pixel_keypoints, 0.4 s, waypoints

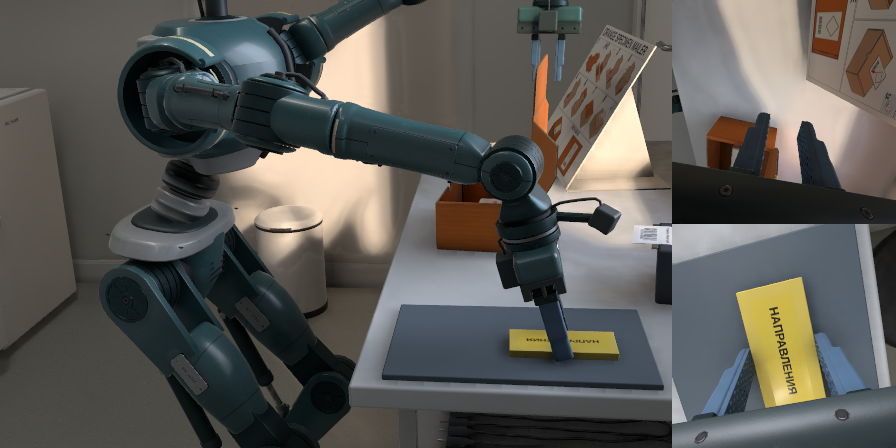R 258 130 1016, 31 92 24, -18 31 -93, 57. L 387 -275 1618, -1 98 20, 95 7 -30, 28. Base. Camera 1296, -5 -95 -30

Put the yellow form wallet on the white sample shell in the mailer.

R689446494711571496721606499 L712176500 B500500500
